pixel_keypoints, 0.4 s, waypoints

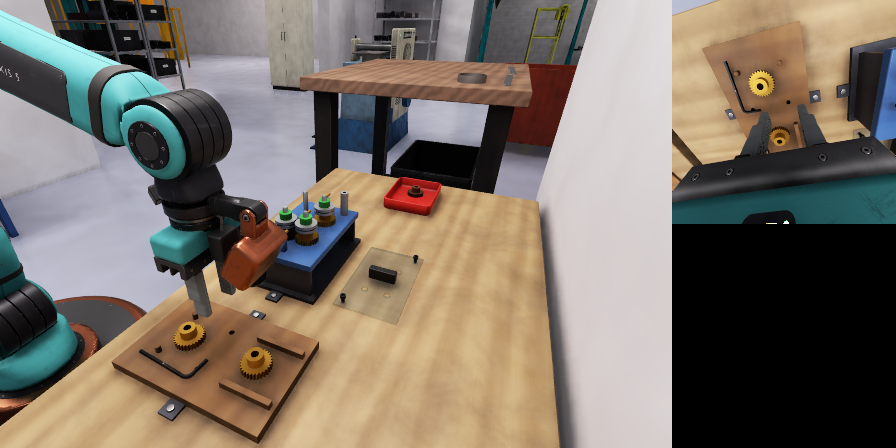R -166 99 484, 0 87 49, 42 -45 79, 39. Camera 412, 0 -87 -49

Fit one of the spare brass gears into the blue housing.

R401533374399679384427631395
